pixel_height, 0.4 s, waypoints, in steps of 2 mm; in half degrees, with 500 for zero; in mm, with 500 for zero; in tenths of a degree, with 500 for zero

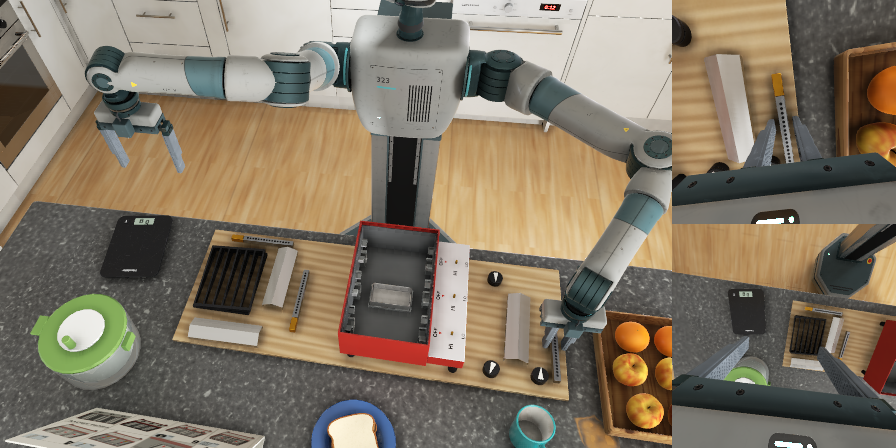R -473 877 870, 0 100 0, 98 0 -18, 128. L 469 1242 570, 0 100 1, 99 0 -17, 32. Base. Camera 2193, -4 79 61, 100 5 0

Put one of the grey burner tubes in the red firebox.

R151162658500500500500 L554342474500500500500 B500500500
